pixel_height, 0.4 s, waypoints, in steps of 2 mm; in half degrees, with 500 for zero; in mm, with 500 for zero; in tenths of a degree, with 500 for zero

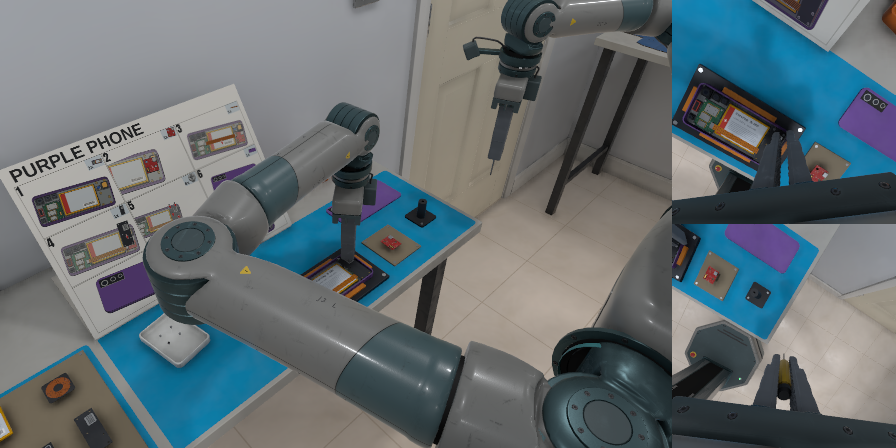R 320 546 849, 0 100 0, 40 0 92, 14. L 26 664 687, 0 100 0, 11 0 99, 10. Base. Camera 1545, 0 66 75, 100 0 0

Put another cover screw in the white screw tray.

R496150499499500500486 L347250440500500500501 B500500500
